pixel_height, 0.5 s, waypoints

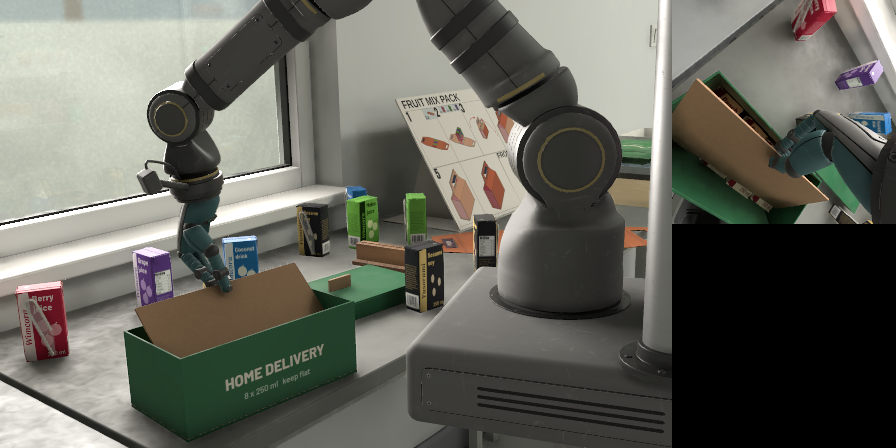R -153 288 928, 48 80 -35, -48 57 66, 1, tips 12 29 104, 18 40 105, 4 44 105. Base. Camera 408, -1 23 97, 100 4 0

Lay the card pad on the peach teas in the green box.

R218288118509499517518t501494500i500516501m500508500
